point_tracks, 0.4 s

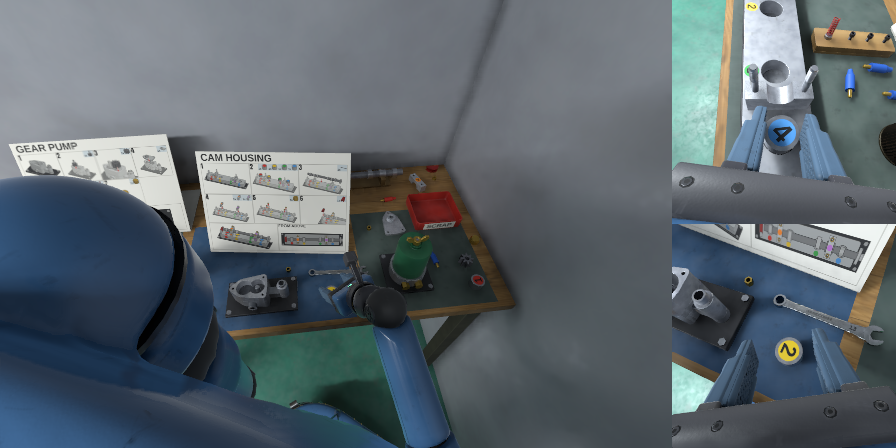R -3 155 748, -42 0 91, 80 -47 38, 56. L -612 195 716, -74 37 56, 9 -77 63, 36. Base. Camera 768, 0 -63 -78
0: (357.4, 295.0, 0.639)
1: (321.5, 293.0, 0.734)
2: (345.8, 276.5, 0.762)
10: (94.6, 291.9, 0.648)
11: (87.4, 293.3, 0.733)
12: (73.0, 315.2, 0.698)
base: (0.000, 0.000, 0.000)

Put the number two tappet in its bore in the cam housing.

0: (356.6, 295.4, 0.647)
1: (321.2, 293.3, 0.741)
2: (345.2, 277.0, 0.770)
10: (94.6, 291.9, 0.648)
11: (82.9, 300.0, 0.722)
12: (77.7, 307.9, 0.709)
